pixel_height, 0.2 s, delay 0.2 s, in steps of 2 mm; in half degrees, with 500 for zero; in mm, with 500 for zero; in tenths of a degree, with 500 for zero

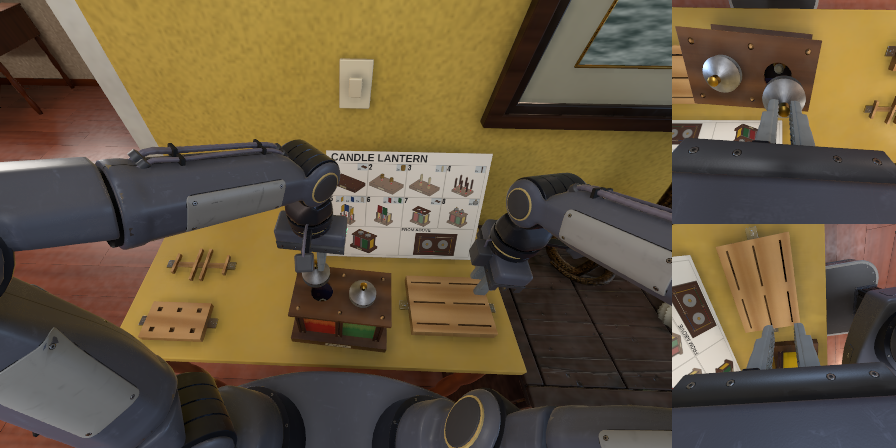R 271 499 259, 0 100 0, -12 0 -99, 22. L -40 476 287, 0 100 0, -99 0 12, 13. Base. Camera 1528, 0 78 62, 100 0 0

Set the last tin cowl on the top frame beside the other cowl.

L319270522500500500487 B500500500
